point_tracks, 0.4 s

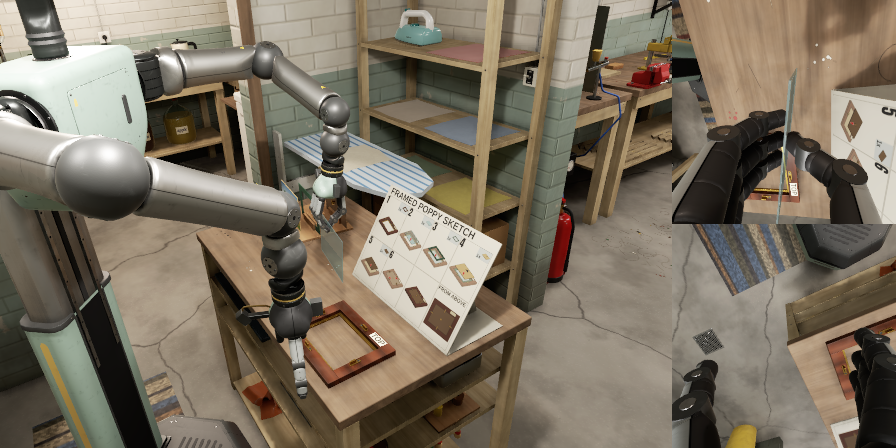R -76 257 944, 5 87 49, -21 -47 86, 126, tips 0 -75 145, 23 74 147, 0 74 147, -23 74 147. L -25 -3 1385, -9 89 45, 94 -7 35, 0, tips 0 9 144, 23 -5 146, 0 -5 146, -23 -5 147. Base. Camera 878, -5 -87 -48
0: (289.4, 308.5, 0.886)
1: (300.8, 387.4, 0.881)
2: (290.2, 333.1, 1.007)
3: (0.000, -0.075, 0.145)
4: (0.023, 0.074, 0.147)
5: (0.000, 0.074, 0.147)
6: (-0.023, 0.074, 0.147)
10: (329.8, 182.0, 1.331)
11: (329.3, 221.7, 1.388)
12: (322.6, 222.2, 1.381)
13: (0.000, 0.009, 0.144)
14: (0.023, -0.005, 0.146)
15: (0.000, -0.005, 0.146)
16: (-0.023, -0.005, 0.147)
base: (0.000, 0.000, 0.000)

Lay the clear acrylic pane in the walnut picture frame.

0: (289.3, 308.7, 0.886)
1: (300.8, 387.6, 0.881)
2: (290.2, 333.3, 1.007)
10: (330.9, 209.6, 1.247)
11: (327.8, 251.1, 1.302)
12: (320.6, 251.3, 1.295)
13: (0.000, -0.008, 0.135)
14: (0.023, 0.005, 0.142)
15: (0.000, 0.005, 0.142)
16: (-0.023, 0.005, 0.142)
